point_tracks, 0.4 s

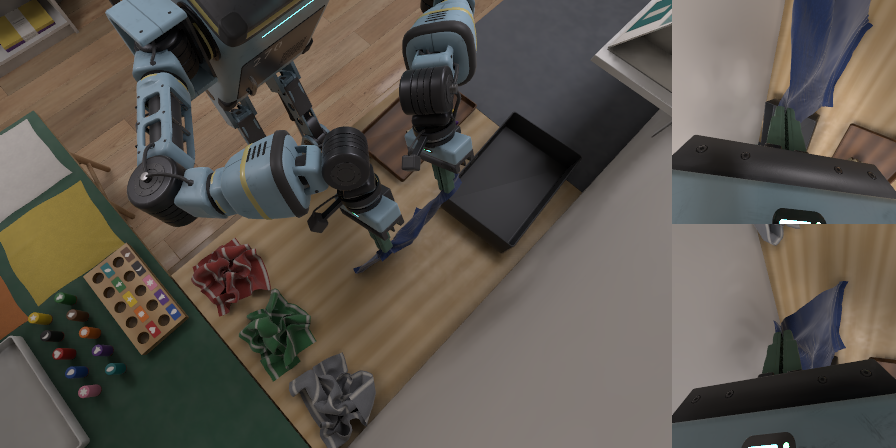R 87 35 715, 35 63 70, -60 -42 68, 2. L 212 -76 756, 34 63 70, -61 -42 67, 2. Base. Camera 1004, 0 -33 -94
0: (362.7, 198.3, 0.631)
1: (386.6, 245.1, 0.707)
2: (378.5, 239.7, 0.722)
10: (435.0, 134.8, 0.672)
11: (440.6, 181.6, 0.763)
12: (449.7, 185.6, 0.748)
base: (0.000, 0.000, 0.000)

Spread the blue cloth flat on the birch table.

0: (372.5, 195.9, 0.592)
1: (401.9, 248.8, 0.657)
2: (393.9, 244.3, 0.673)
10: (447.2, 127.4, 0.633)
11: (458.1, 180.5, 0.715)
12: (467.0, 183.5, 0.700)
